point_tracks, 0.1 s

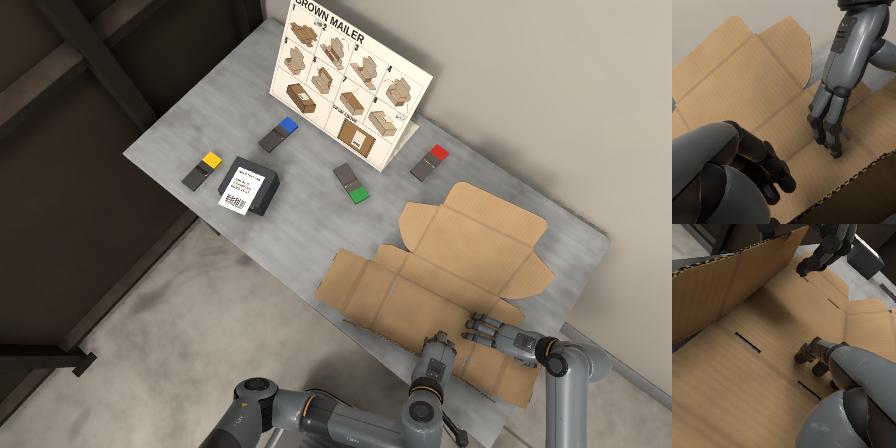R 399 304 983, 4 33 94, -88 -44 19, 96, tips 17 -37 107, 32 130 106, 6 132 105, -21 131 104. L 225 302 907, 6 15 99, -45 89 -11, 34, tips 17 -21 124, 26 -71 124, 6 -72 124, -13 -40 67. Base. Camera 1827, 1 -31 -95
0: (515.2, 344.3, 0.869)
1: (519.2, 358.0, 0.972)
2: (474.4, 334.5, 0.994)
3: (0.017, -0.037, 0.107)
4: (0.032, 0.130, 0.106)
5: (0.006, 0.132, 0.105)
6: (-0.021, 0.131, 0.104)
10: (444.9, 366.0, 0.789)
11: (428.6, 366.1, 0.904)
12: (438.7, 344.4, 0.910)
13: (0.017, -0.021, 0.124)
14: (0.026, -0.071, 0.124)
15: (0.006, -0.072, 0.124)
16: (-0.013, -0.040, 0.067)
base: (0.000, 0.000, 0.000)

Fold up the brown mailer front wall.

0: (510.4, 342.3, 0.883)
1: (517.3, 358.1, 0.980)
2: (472.4, 334.7, 1.008)
3: (0.018, -0.037, 0.106)
5: (0.006, 0.130, 0.110)
10: (448.7, 354.1, 0.797)
11: (432.0, 355.8, 0.912)
12: (441.9, 334.7, 0.918)
13: (0.017, -0.022, 0.124)
14: (0.025, -0.071, 0.124)
base: (0.000, 0.000, 0.001)
